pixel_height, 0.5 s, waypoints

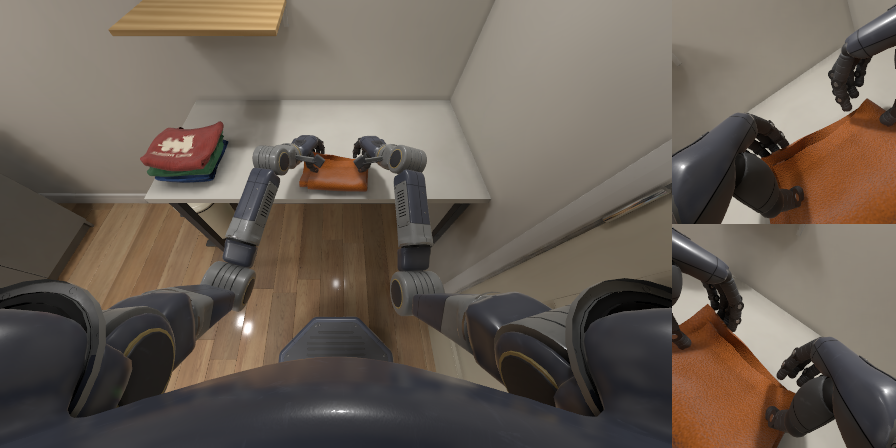R 75 538 549, -26 93 27, -23 -33 92, 41, tips 15 19 124, 21 69 125, 4 81 125, -12 75 122, -27 77 110. L -59 539 553, 26 93 27, -23 33 -92, 50, tips 15 -14 124, 21 -79 125, 4 -79 125, -12 -78 122, -28 -80 110. Base. Head 0 60. Camera 584, 0 87 50, 100 0 0

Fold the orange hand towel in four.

R356157050502500500507t500496500i500509500m500498501r500504500l500504500 L318156048501500502499t500500500i500500500m500500500r500499500l500499500 E500499
